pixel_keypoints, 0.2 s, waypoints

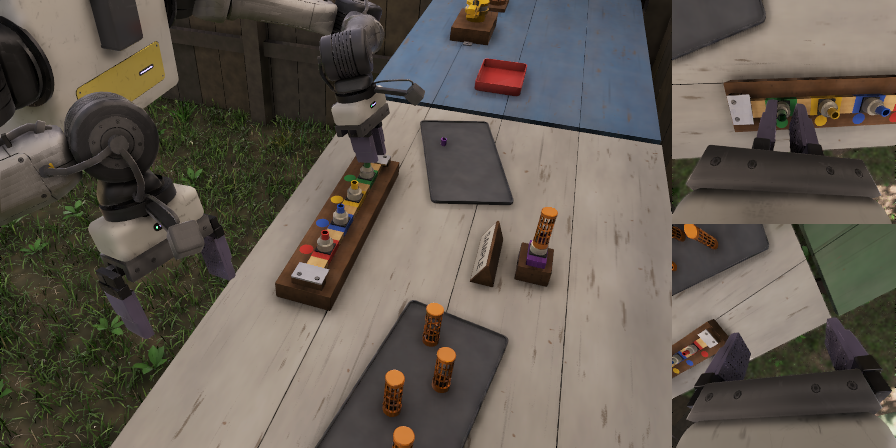R -160 71 586, 24 86 44, -65 48 -59, 94. L 61 -127 999, 25 84 48, -53 53 -66, 19. Camera 628, 0 -78 -63

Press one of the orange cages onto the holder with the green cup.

R345441522412562503361622542 L520256489531363490541350491
